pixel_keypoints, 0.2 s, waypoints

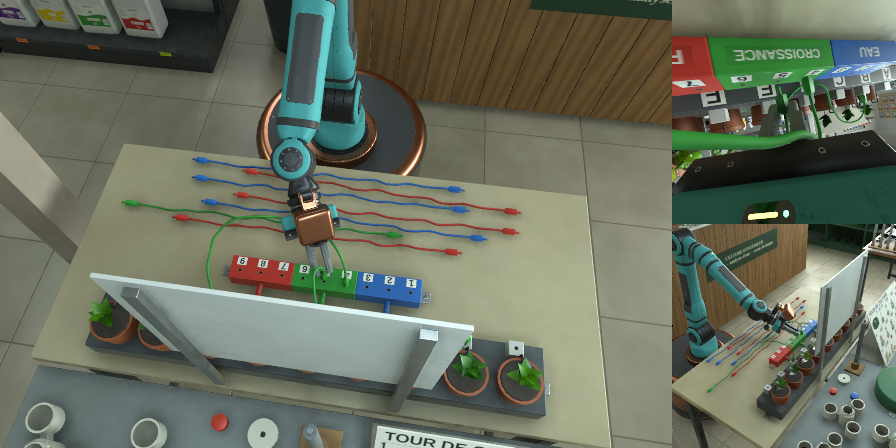R -27 90 1028, 26 97 2, 96 -26 12, 14. Camera 1023, -2 -48 -87

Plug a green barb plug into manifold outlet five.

R470481502481568503491564501
